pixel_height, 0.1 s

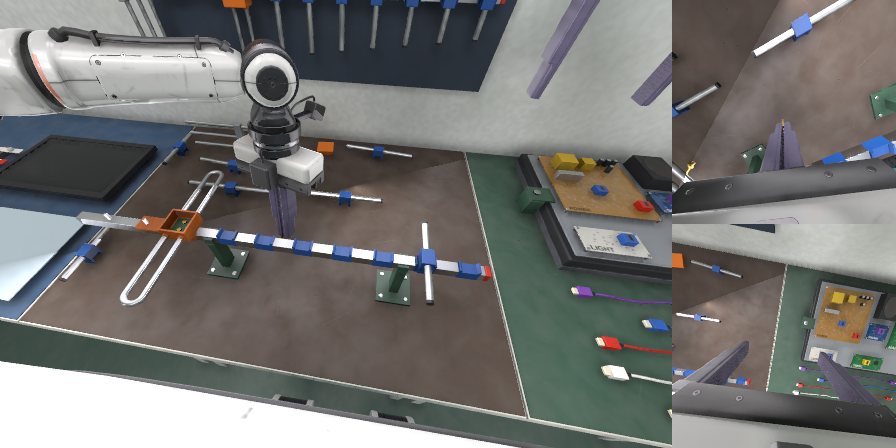R 348 161 360, 0 100 0, 99 0 -14, 128. L -93 383 292, -6 99 -12, 88 -1 -47, 3. Base. Head 8 52. Camera 434, 0 78 62, 100 0 0

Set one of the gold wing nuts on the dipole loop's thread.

R590089273 L277213095500495500497 B500500500
